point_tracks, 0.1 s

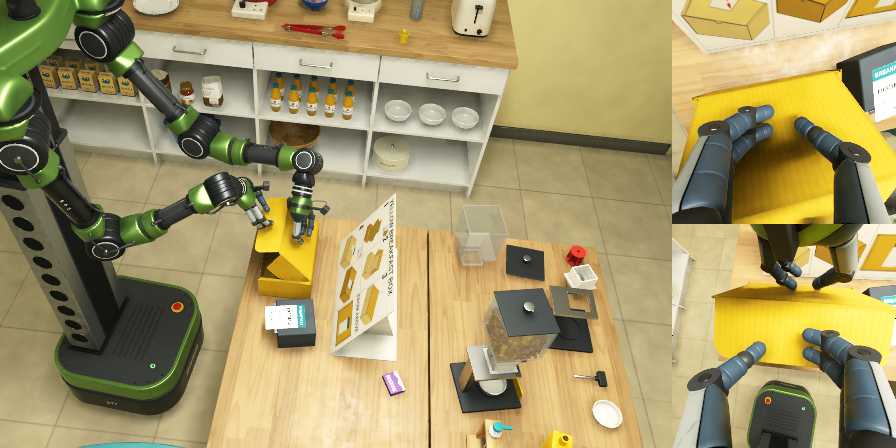R -208 -25 1825, 46 54 70, 9 76 -64, 39, tips 0 -29 145, 12 28 146, -12 28 146. L -99 35 1849, 2 76 65, -33 62 -71, 22, tips 0 20 145, 12 -19 146, -12 -19 146. Base. Camera 2395, 6 -65 -76
0: (242.4, 191.4, 1.741)
1: (265.1, 207.1, 1.844)
2: (265.5, 222.1, 1.806)
3: (0.000, -0.029, 0.145)
4: (0.012, 0.028, 0.146)
5: (-0.012, 0.028, 0.146)
10: (299.9, 203.7, 1.771)
11: (299.5, 239.2, 1.834)
12: (304.7, 230.4, 1.864)
13: (0.000, 0.020, 0.145)
14: (0.012, -0.019, 0.146)
15: (-0.012, -0.019, 0.146)
base: (0.000, 0.000, 0.000)

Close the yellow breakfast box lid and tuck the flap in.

0: (227.8, 210.3, 1.787)
1: (260.2, 216.6, 1.877)
2: (261.9, 231.5, 1.839)
5: (-0.012, 0.029, 0.146)
10: (295.3, 204.8, 1.776)
11: (295.0, 240.1, 1.839)
12: (300.2, 231.5, 1.869)
13: (0.000, 0.019, 0.145)
14: (0.012, -0.019, 0.147)
